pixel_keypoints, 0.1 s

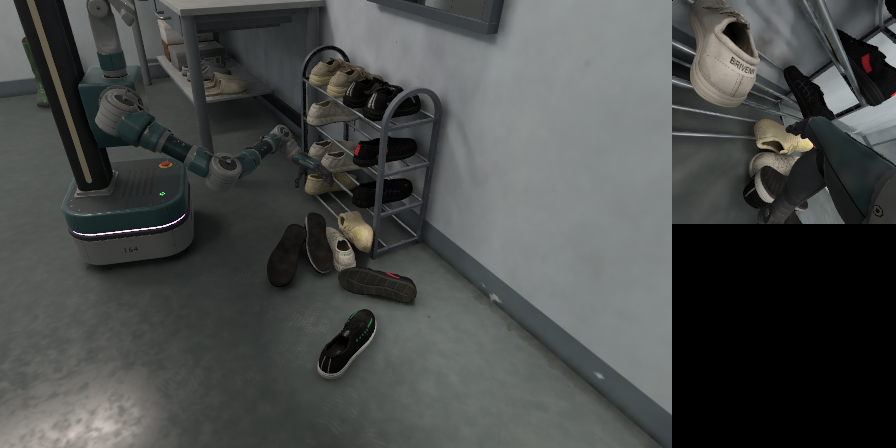R -83 -148 1720, 10 92 38, 98 -4 -17, 96, tips 15 -20 118, 21 110 122, 4 114 120, -13 115 117, -28 112 97. Base. Camera 1057, 2 -82 -57

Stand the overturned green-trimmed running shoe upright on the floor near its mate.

R476406511464454493493451505t500500500i501503497m500500500r500500501l500500500 B500500500
